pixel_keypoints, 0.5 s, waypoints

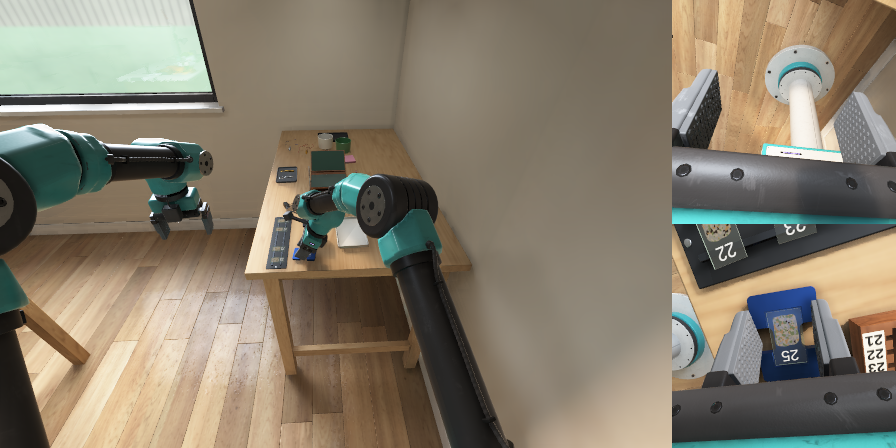R -114 88 963, -50 66 57, 6 -62 78, 43. L -372 12 710, 0 78 62, 98 -12 15, 94. Camera 693, 0 -78 -62

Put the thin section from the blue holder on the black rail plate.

R482503500464544507467531492
